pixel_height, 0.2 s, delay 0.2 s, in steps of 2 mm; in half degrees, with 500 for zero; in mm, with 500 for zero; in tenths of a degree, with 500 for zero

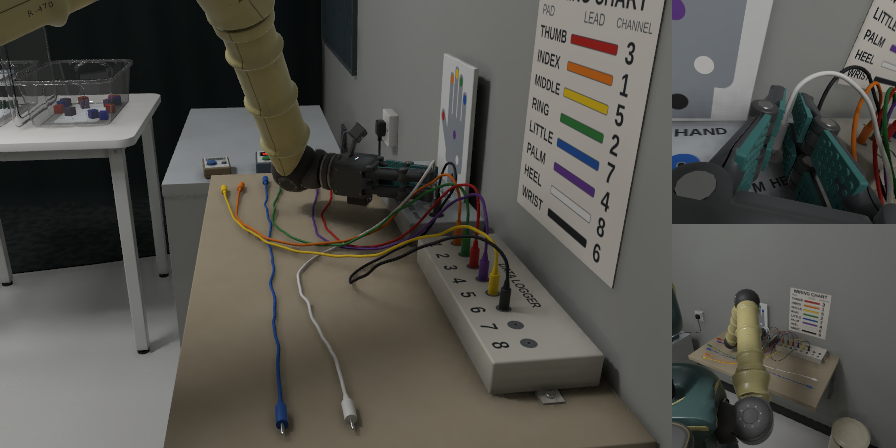R 143 340 993, 93 0 -38, -38 0 -93, 10. Base. Camera 1219, 0 38 92, 100 0 0

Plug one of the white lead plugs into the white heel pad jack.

R425184438500500500490 B500500500
